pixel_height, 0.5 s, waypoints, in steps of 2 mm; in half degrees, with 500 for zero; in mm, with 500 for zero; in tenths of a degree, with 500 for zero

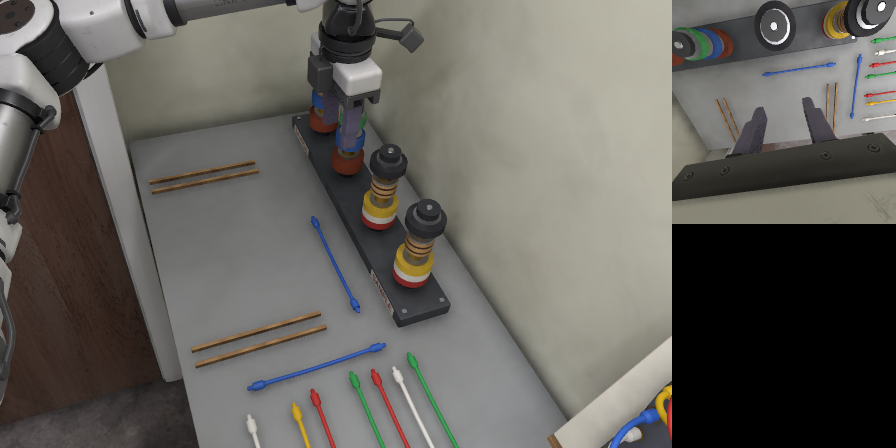R 43 498 633, 2 100 1, 44 0 -90, 46. Base. Camera 1555, 6 74 67, 100 -8 0

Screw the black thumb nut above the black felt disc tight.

R312122536499500501500
